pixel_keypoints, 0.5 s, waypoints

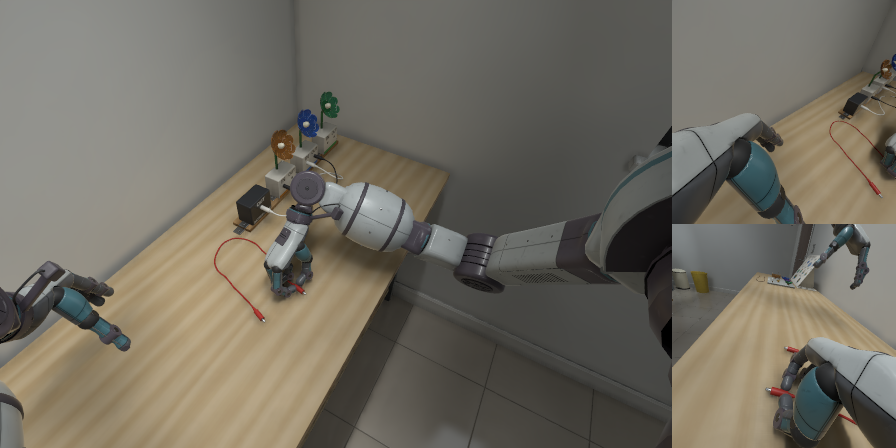R -100 159 950, 18 84 51, -76 45 -47, 0, tips 25 44 131, 30 70 134, 9 54 88. L -396 161 677, 42 53 74, 62 43 -66, 119, tips 22 14 152, 30 -130 154, 6 -130 154. Base. Camera 795, 4 -69 -72

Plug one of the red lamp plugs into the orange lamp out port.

R447524484462582485456588485t500505498i498494497m500500492 L209594500
